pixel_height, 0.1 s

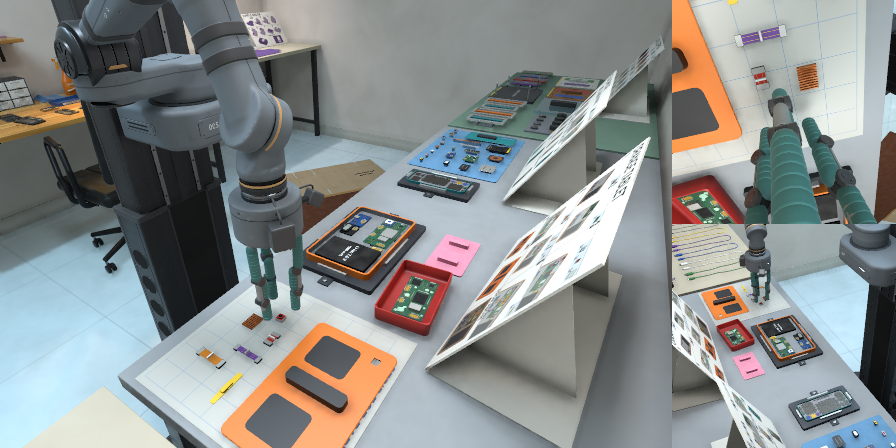R -104 445 489, 0 100 0, -100 0 6, 40. Base. Camera 488, -1 52 85, 100 2 0

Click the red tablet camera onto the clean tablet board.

R278301042500500500500
